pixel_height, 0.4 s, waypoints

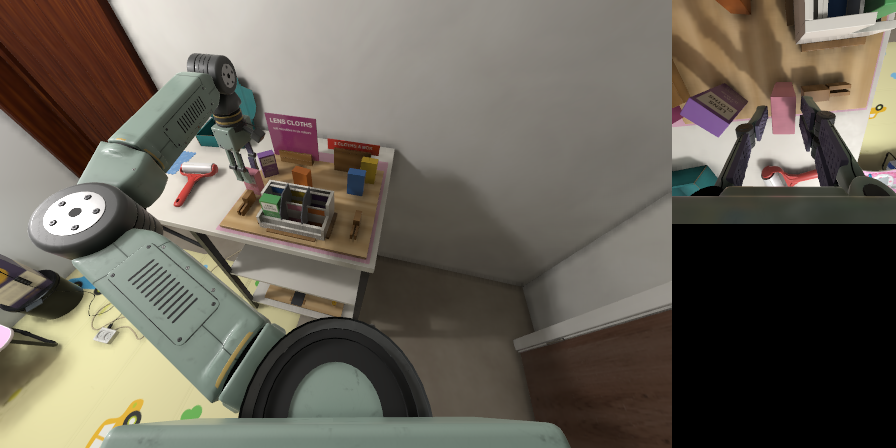R -255 410 533, 0 100 0, -36 0 -93, 41. Base. Camera 502, 0 78 63, 100 0 0

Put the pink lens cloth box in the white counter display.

R248170092500500500484 B500500500
